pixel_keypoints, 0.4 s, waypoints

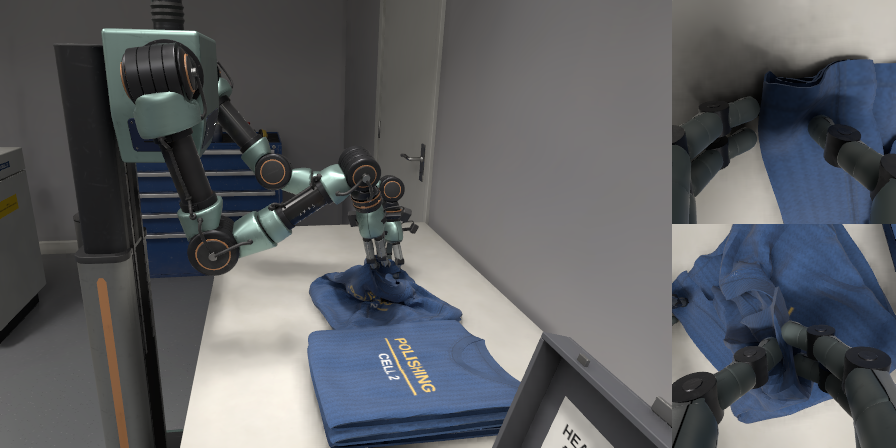R 100 78 1060, 23 79 57, -14 61 -78, 0, tips 0 -9 146, 12 6 148, -12 12 145. L 157 133 1356, 4 98 18, 31 16 -94, 33, tips 0 25 145, 12 -24 146, -12 -26 146. Base. Camera 559, 2 -95 -31

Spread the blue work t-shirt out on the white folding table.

R534486500544548498544554502t500529481i500473485m500481492 L554507500557572504552567495t500492500i500506500m500506500 B500500499
